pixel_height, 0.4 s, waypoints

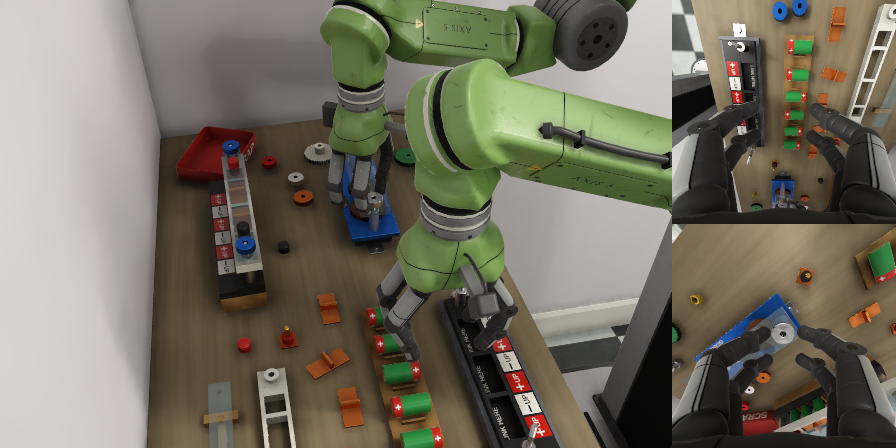R 18 593 742, 0 100 0, -42 0 -91, 29, tips 19 -22 146, 18 23 147, -18 22 147, -18 -22 147. L 91 533 441, 1 100 0, -98 1 -18, 56, tips 18 36 147, 18 -36 147, -18 -36 147, -18 36 147. Base. Camera 683, -2 66 75, 100 3 0

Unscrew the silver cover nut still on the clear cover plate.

R361192090500496500477t500506500i500492500m500494500r500506500 L441329150500500500501t500501500i500499500m500499500r500501500 B500500500
